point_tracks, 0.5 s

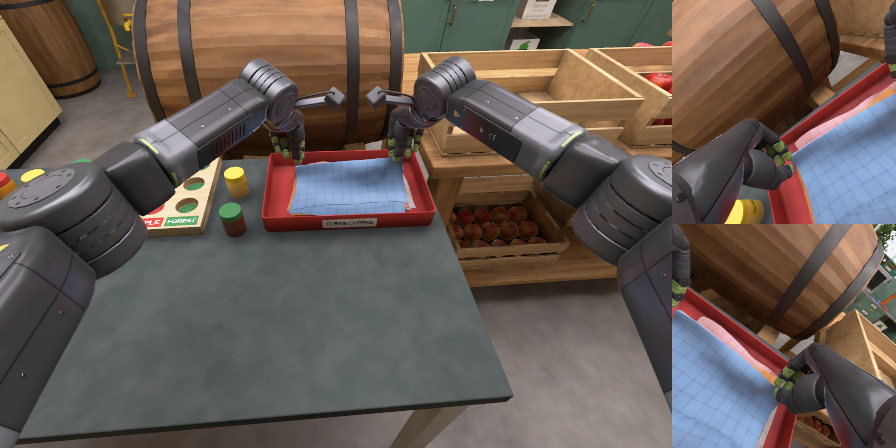R 130 -152 722, -6 69 72, -11 -73 68, 0, tips 15 39 124, 21 53 126, 4 52 125, -13 47 122, -28 49 109. L -82 -146 714, 4 68 73, 2 73 -68, 3, tips 15 -38 124, 21 -56 125, 4 -56 125, -13 -57 122, -27 -58 110. Base. Head -3 42. Camera 512, 0 -68 -73
0: (406.3, 100.7, 0.635)
1: (395.7, 155.9, 0.715)
2: (393.5, 150.6, 0.728)
3: (0.015, 0.039, 0.124)
4: (0.021, 0.053, 0.126)
5: (0.004, 0.052, 0.125)
6: (-0.013, 0.047, 0.122)
7: (-0.028, 0.049, 0.109)
10: (289.0, 103.1, 0.626)
11: (296.7, 158.8, 0.706)
12: (297.3, 152.5, 0.722)
13: (0.015, -0.038, 0.124)
14: (0.021, -0.056, 0.125)
15: (0.004, -0.056, 0.125)
16: (-0.013, -0.057, 0.122)
17: (-0.027, -0.058, 0.110)
base: (0.000, 0.000, 0.000)
head: (-0.052, 0.734)

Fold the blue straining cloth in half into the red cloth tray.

0: (406.2, 100.8, 0.635)
1: (395.6, 156.0, 0.715)
2: (393.5, 150.6, 0.728)
3: (0.015, 0.040, 0.124)
4: (0.021, 0.052, 0.125)
6: (-0.013, 0.048, 0.122)
7: (-0.027, 0.049, 0.109)
10: (290.4, 104.0, 0.642)
11: (298.1, 161.2, 0.715)
12: (299.2, 149.7, 0.744)
13: (0.015, -0.028, 0.124)
14: (0.021, -0.066, 0.125)
15: (0.004, -0.066, 0.125)
16: (-0.013, -0.065, 0.122)
17: (-0.027, -0.068, 0.110)
